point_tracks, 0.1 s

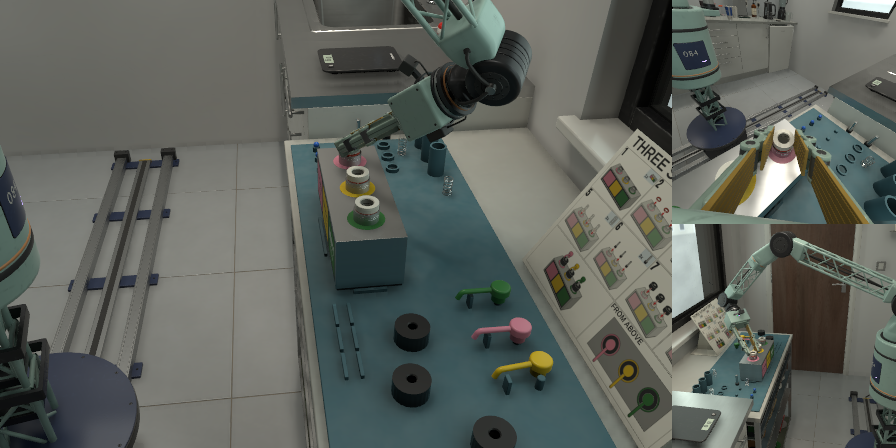R 37 -161 1168, -62 22 76, 62 -46 64, 39. Base. Camera 716, 0 -81 -58
0: (397.1, 117.9, 1.077)
1: (344.7, 145.5, 1.149)
2: (363.0, 134.3, 1.187)
base: (0.000, 0.000, 0.000)

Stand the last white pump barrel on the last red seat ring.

0: (397.1, 118.4, 1.078)
1: (342.7, 147.2, 1.145)
2: (364.8, 133.6, 1.191)
